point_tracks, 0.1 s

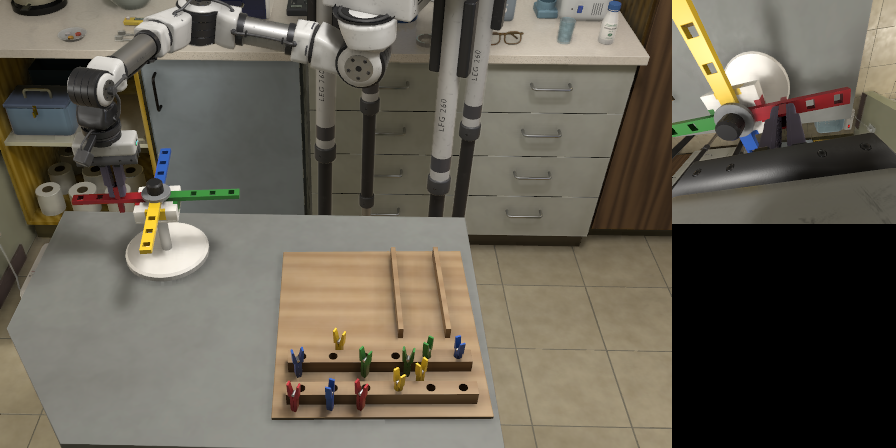R -425 -67 1408, 0 76 64, -100 5 -5, 8. Base. Camera 1030, 0 -76 -64
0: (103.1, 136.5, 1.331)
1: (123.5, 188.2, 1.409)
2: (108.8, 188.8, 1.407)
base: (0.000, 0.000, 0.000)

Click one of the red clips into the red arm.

0: (102.4, 135.5, 1.329)
1: (122.5, 187.2, 1.407)
2: (109.2, 187.9, 1.406)
